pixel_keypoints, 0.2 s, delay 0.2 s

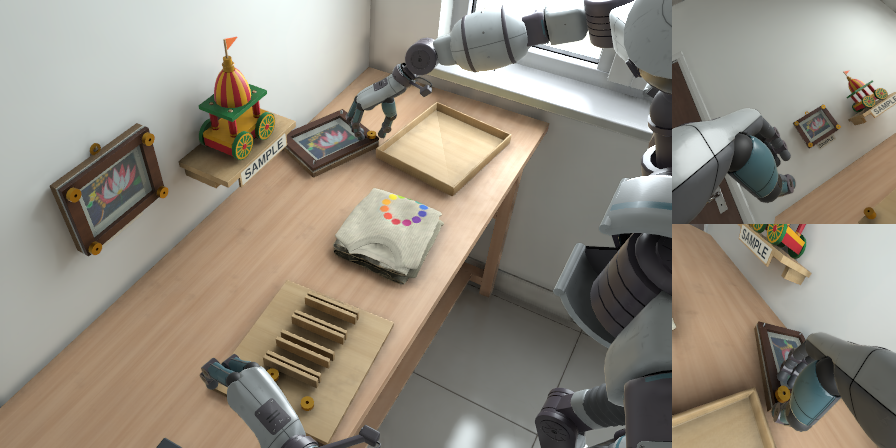R 96 -250 1755, -4 71 70, -100 -1 -4, 37, tips 21 29 153, 33 86 154, 9 87 155. L -161 250 978, -55 9 83, 47 85 22, 24, tips 21 -35 153, 30 -80 155, 6 -80 155. Base. Camera 1112, -1 -71 -71

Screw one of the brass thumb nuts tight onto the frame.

R539305499542361499528360499t501510500i500490500m500489500 L430759500400759500387727501t500500500m500500500 B500500500
